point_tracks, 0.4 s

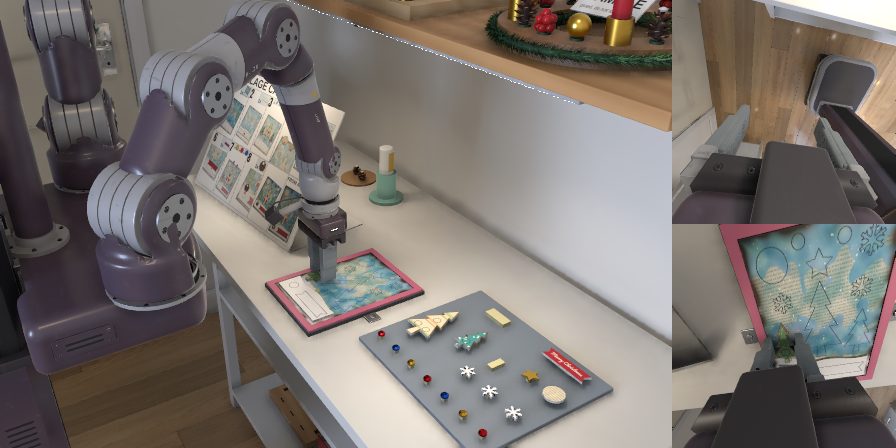R -25 84 1279, 2 87 48, 50 41 -77, 31. L -503 -109 1453, 3 88 48, 49 40 -77, 94. Base. Camera 1495, -3 -88 -48
0: (319.6, 211.4, 1.221)
1: (315.5, 261.6, 1.298)
2: (328.6, 274.1, 1.259)
10: (87.9, 118.7, 1.396)
11: (105.4, 181.6, 1.409)
12: (93.5, 163.3, 1.497)
base: (0.000, 0.000, 0.000)

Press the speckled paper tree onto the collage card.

0: (319.3, 208.9, 1.218)
1: (315.1, 259.2, 1.296)
2: (328.2, 271.8, 1.257)
10: (87.9, 118.7, 1.396)
11: (105.5, 181.6, 1.409)
12: (93.5, 163.3, 1.497)
